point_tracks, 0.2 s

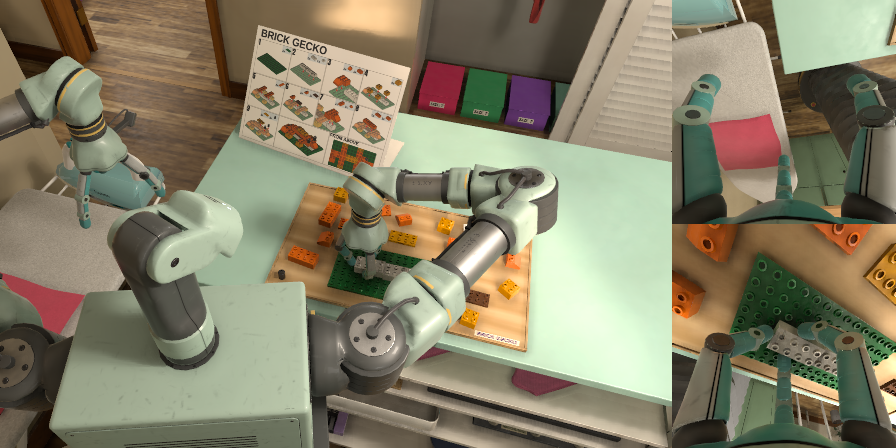R 59 85 1158, -1 65 76, 96 21 -17, 35, tips 0 -23 146, 24 13 146, -22 13 147. L -421 -60 1010, -2 65 76, 100 -4 6, 142, tips 0 82 147, 71 -41 147, -71 -41 147. Base. Camera 970, 2 -65 -76
0: (364.4, 226.3, 1.067)
1: (349.7, 258.9, 1.163)
2: (373.9, 264.4, 1.153)
3: (0.000, -0.023, 0.146)
4: (0.024, 0.013, 0.146)
5: (-0.022, 0.013, 0.147)
10: (94.3, 143.6, 0.919)
11: (158.1, 189.9, 1.015)
12: (71.5, 193.3, 1.005)
13: (0.000, 0.082, 0.147)
14: (0.071, -0.041, 0.147)
15: (-0.071, -0.041, 0.147)
base: (0.000, 0.000, 0.000)

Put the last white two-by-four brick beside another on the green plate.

0: (364.5, 226.4, 1.067)
1: (348.2, 258.6, 1.164)
2: (375.7, 264.9, 1.153)
3: (0.000, -0.028, 0.146)
4: (0.027, 0.015, 0.146)
5: (-0.026, 0.016, 0.147)
10: (94.5, 143.5, 0.919)
11: (158.2, 189.9, 1.015)
12: (71.6, 193.3, 1.006)
